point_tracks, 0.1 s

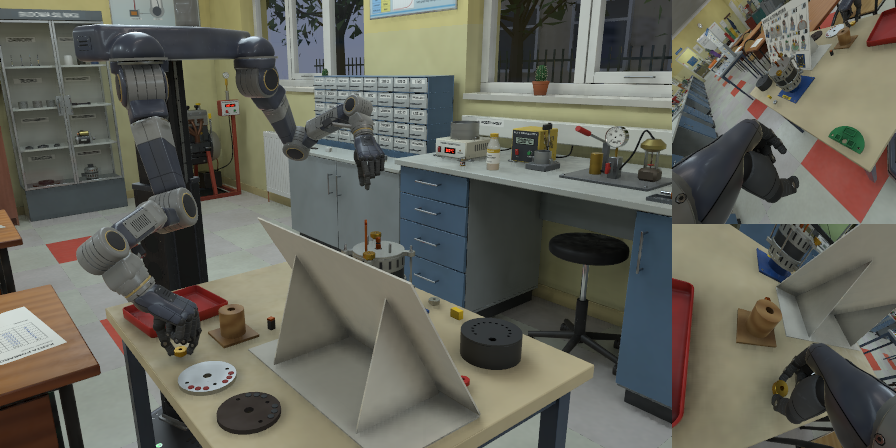R -297 239 1065, 2 96 28, 100 -3 3, 10, tips 15 29 124, 16 63 125, 7 45 63, -10 42 56, -22 42 51. L 82 -117 1605, 3 96 28, -22 -27 94, 23, tips 15 -21 125, 15 -73 125, 7 -44 74, -10 -40 66, -22 -39 59. Base. Camera 1360, -3 -96 -28
0: (173.4, 289.6, 1.032)
1: (172.1, 347.8, 1.065)
2: (187.7, 347.2, 1.066)
3: (0.015, 0.029, 0.124)
4: (0.016, 0.063, 0.125)
5: (0.007, 0.045, 0.063)
6: (-0.010, 0.042, 0.056)
7: (-0.022, 0.042, 0.051)
10: (362.8, 141.0, 1.572)
11: (361.5, 181.1, 1.625)
12: (365.5, 184.0, 1.585)
13: (0.015, -0.021, 0.125)
14: (0.015, -0.073, 0.125)
15: (0.007, -0.044, 0.074)
16: (-0.010, -0.040, 0.066)
17: (-0.022, -0.039, 0.059)
base: (0.000, 0.000, 0.000)

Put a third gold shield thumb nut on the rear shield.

0: (172.6, 278.5, 1.027)
1: (174.0, 337.3, 1.060)
2: (184.5, 336.8, 1.061)
3: (0.017, 0.040, 0.121)
4: (0.016, 0.054, 0.123)
6: (-0.011, 0.043, 0.056)
10: (362.8, 141.0, 1.572)
11: (361.5, 181.1, 1.626)
12: (365.5, 184.0, 1.585)
15: (0.006, -0.044, 0.073)
17: (-0.021, -0.039, 0.059)
base: (0.000, 0.000, 0.001)
